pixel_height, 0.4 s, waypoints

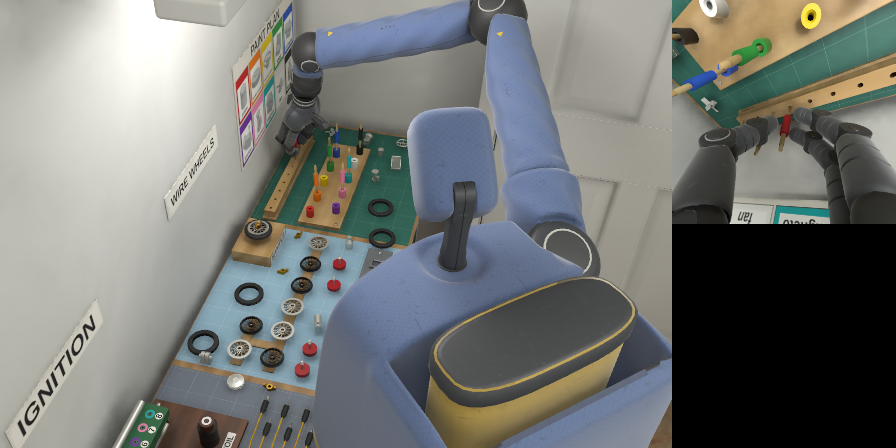R -93 1173 1662, -12 94 32, -70 15 -70, 16, tips 0 -19 177, 15 22 178, -15 18 179. Base. Camera 1249, 1 66 75, 100 -1 0

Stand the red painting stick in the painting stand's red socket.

R297141076500500500491t500506499i500501500m500494499 B500500500
